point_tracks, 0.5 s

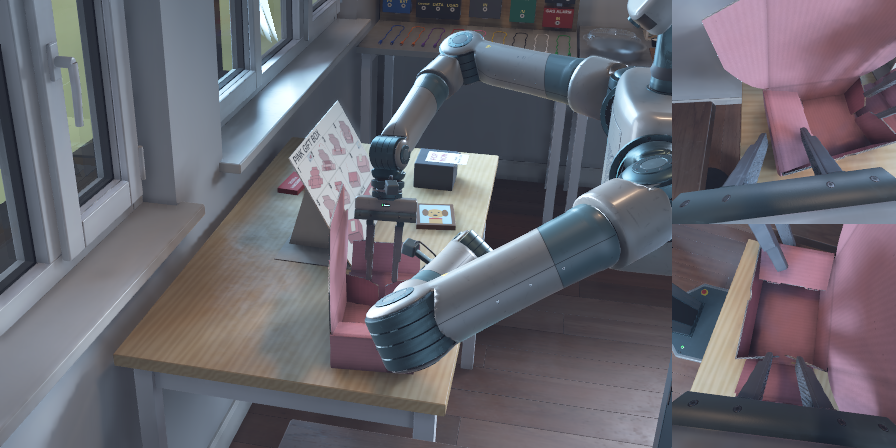R 97 108 1871, -6 99 13, -99 -7 10, 42. L 99 209 1672, -50 60 62, 24 -59 77, 60. Base. Camera 1000, 0 -90 -44
0: (384.5, 218.0, 1.855)
1: (395.5, 275.1, 1.867)
2: (366.3, 272.9, 1.874)
10: (422.9, 298.7, 1.597)
11: (391.4, 319.1, 1.703)
12: (383.1, 348.2, 1.641)
base: (0.000, 0.000, 0.000)

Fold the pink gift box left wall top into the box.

0: (384.5, 221.4, 1.858)
1: (396.4, 278.2, 1.872)
2: (366.5, 276.1, 1.879)
10: (425.7, 300.1, 1.627)
11: (390.4, 333.8, 1.707)
12: (387.8, 350.8, 1.658)
